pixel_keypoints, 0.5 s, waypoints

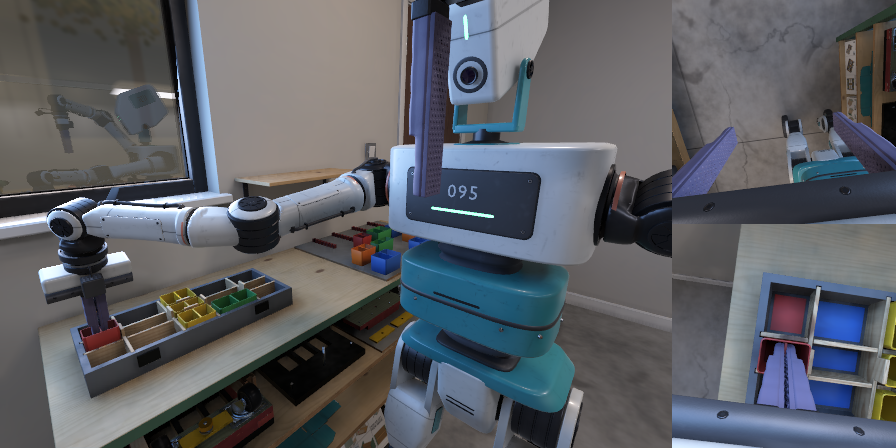R -485 223 640, -16 90 41, 70 -19 69, 2. L 120 -22 190, 2 97 26, -72 -17 68, 128. Base. Camera 443, -2 -97 -26

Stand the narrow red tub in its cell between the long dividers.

R258600508258675501277665513 L728117500
